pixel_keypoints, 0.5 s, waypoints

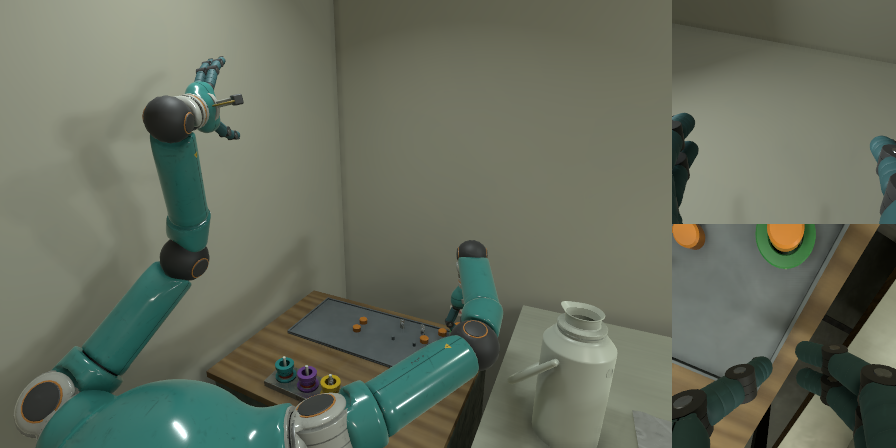R 348 297 1101, 4 95 32, 100 -3 -4, 17, tips 0 -18 146, 12 17 147, -12 17 147. L -229 -257 853, 13 -40 91, 18 91 38, 126, tips 0 75 145, 12 -74 147, -12 -74 147. Base. Camera 756, -5 -94 -33

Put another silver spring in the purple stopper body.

R633605505625663505636663505t500500500i500500500m500500500 L364327499 B500500500
